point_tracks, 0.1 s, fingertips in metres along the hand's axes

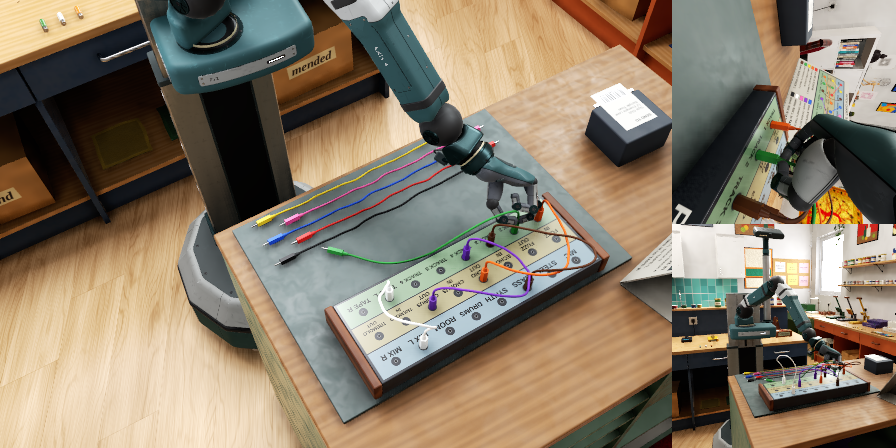R 332 5 1266, 19 98 11, 98 -19 4, 0, tips 17 38 105, 19 52 107, 7 45 63. Base. Camera 1147, -7 -58 -81
0: (508.3, 160.1, 1.252)
1: (513.6, 226.6, 1.265)
2: (524.3, 224.5, 1.266)
3 thumb: (0.017, 0.038, 0.105)
4 index: (0.019, 0.052, 0.107)
5 middle: (0.007, 0.045, 0.063)
base: (0.000, 0.000, 0.000)

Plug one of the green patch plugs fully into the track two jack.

0: (508.5, 158.1, 1.251)
1: (513.4, 224.7, 1.264)
2: (524.3, 222.6, 1.265)
3 thumb: (0.021, 0.060, 0.090)
4 index: (0.024, 0.031, 0.091)
